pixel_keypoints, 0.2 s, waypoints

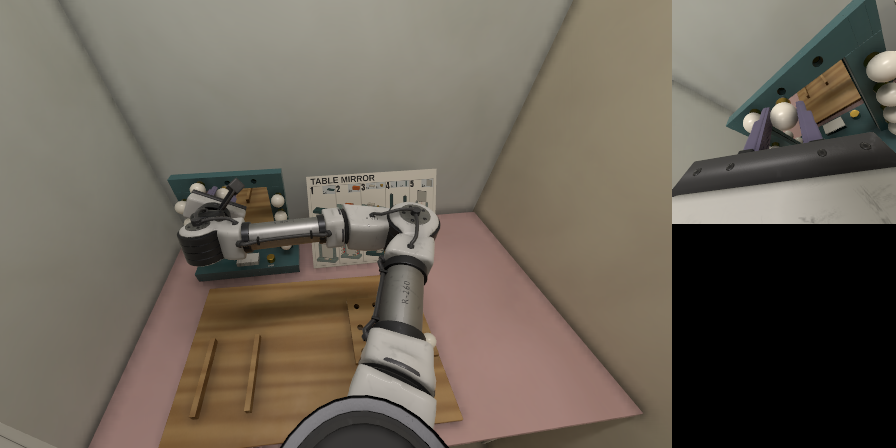R -279 -72 613, -24 -46 85, 86 30 41, 34. Base. Head 15 42. Camera 668, 0 -74 -67

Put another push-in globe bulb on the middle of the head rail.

R380482516384449525392454502 B500500500
